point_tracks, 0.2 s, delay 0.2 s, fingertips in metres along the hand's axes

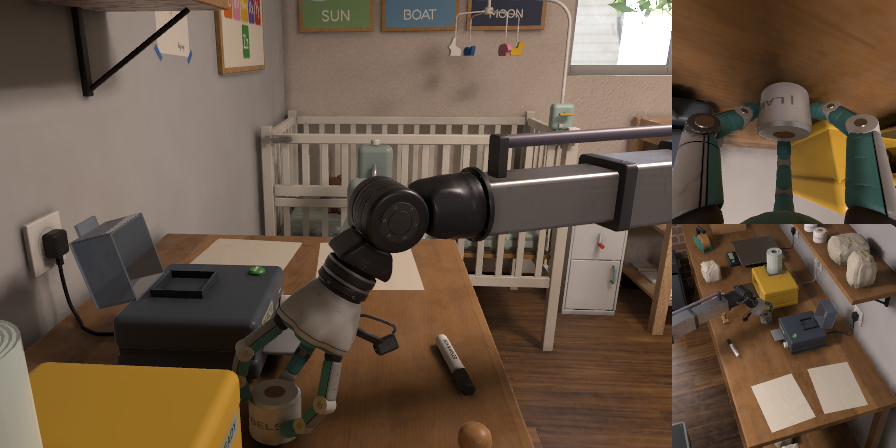R -73 197 608, -52 85 11, -17 3 -99, 55, tips 0 -38 146, 33 20 146, -27 15 145. Camera 408, -1 -96 -30
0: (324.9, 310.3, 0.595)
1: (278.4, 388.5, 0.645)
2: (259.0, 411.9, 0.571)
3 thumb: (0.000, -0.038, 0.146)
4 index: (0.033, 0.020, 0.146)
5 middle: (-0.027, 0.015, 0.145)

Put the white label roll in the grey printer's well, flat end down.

0: (324.6, 303.0, 0.592)
1: (276.1, 384.1, 0.635)
2: (260.5, 402.3, 0.576)
3 thumb: (0.000, -0.026, 0.143)
4 index: (0.020, 0.010, 0.142)
5 middle: (-0.019, 0.011, 0.142)
